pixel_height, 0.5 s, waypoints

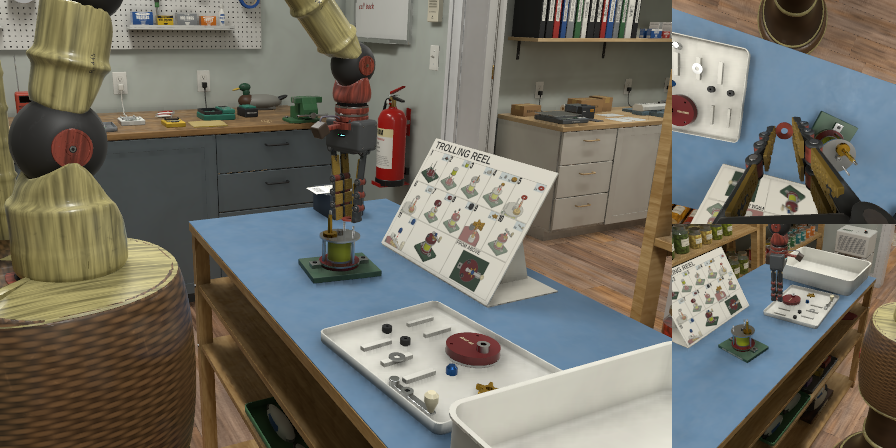R 32 359 1225, 0 100 -1, -71 1 70, 25. Camera 553, 1 30 95, 100 -2 0

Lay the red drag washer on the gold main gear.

R330195180502483500494
